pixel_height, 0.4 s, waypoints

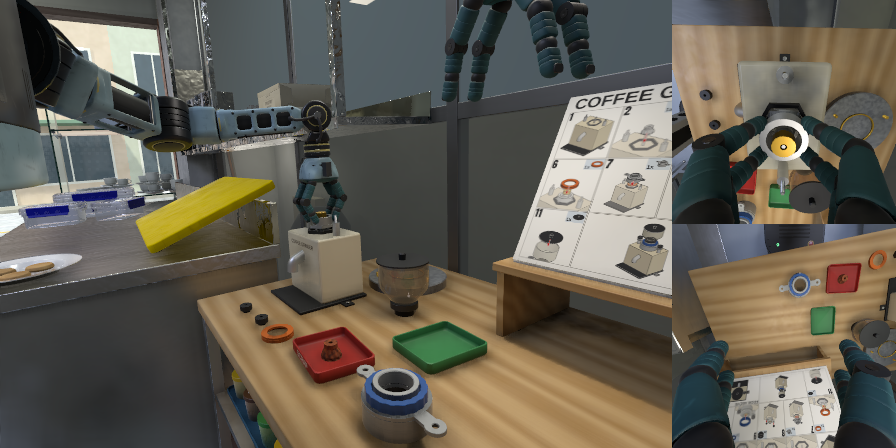R 175 -65 400, 0 100 0, -36 0 93, 112, tips 19 -66 131, 19 66 131, -19 66 131, -19 -66 131. L -42 138 863, 0 100 0, 86 0 52, 33, tips 19 25 130, 19 -25 131, -19 -25 131, -19 24 131. Base. Camera 324, -1 18 98, 100 6 0

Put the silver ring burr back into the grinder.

R505077389500500500500 L320220175500500500485t500489497i500518494m500517495r500483495 B500500500
